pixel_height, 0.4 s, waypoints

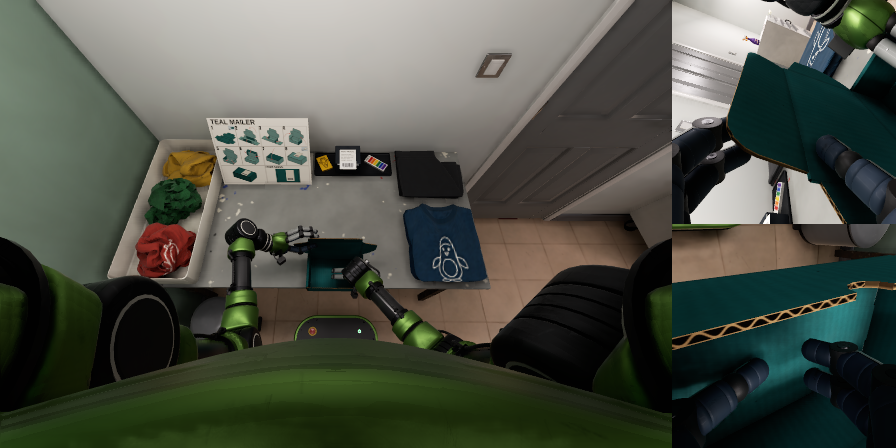R 19 994 246, -48 85 19, -87 -48 -6, 23, tips 0 -20 145, 12 21 147, -12 21 146. L -78 812 321, 97 16 18, -11 95 -28, 46, tips 0 32 145, 12 -32 147, -12 -30 147. Base. Head 0 65. Camera 1022, 0 90 43, 100 0 0

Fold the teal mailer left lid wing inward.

R340274023500500500519t500481504i500500501m500500500 L309245195553487472499t500500500i500503499m500500500 B500500500 E500499
